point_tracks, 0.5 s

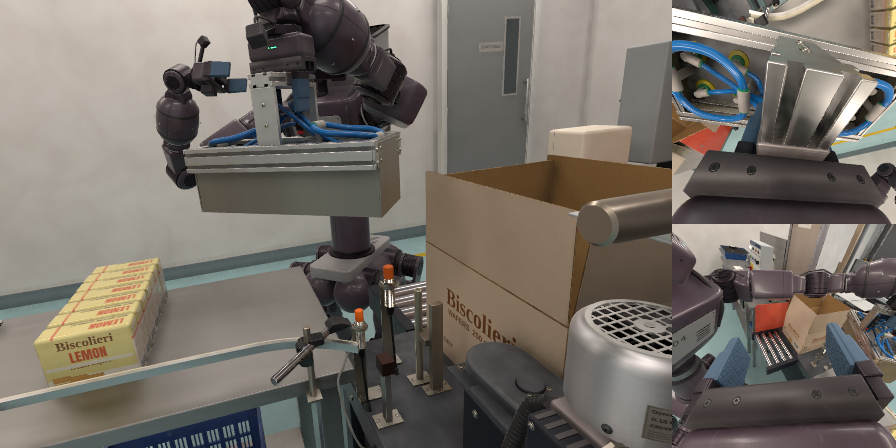R -285 -410 1100, 98 6 -21, -20 -6 -98, 94. L -80 -197 652, 9 95 30, -92 -3 38, 40. Camera 433, -8 -95 -29
0: (195.0, 77.4, 1.125)
1: (242.4, 84.9, 1.156)
2: (223.8, 67.6, 1.044)
10: (277.6, 25.1, 0.617)
11: (271.7, 105.9, 0.664)
12: (303.2, 102.9, 0.641)

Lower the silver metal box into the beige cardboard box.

0: (195.6, 77.0, 1.127)
1: (242.9, 84.6, 1.158)
2: (224.4, 67.2, 1.046)
10: (343.9, -19.7, 0.595)
11: (337.9, 67.0, 0.645)
12: (362.8, 62.9, 0.614)
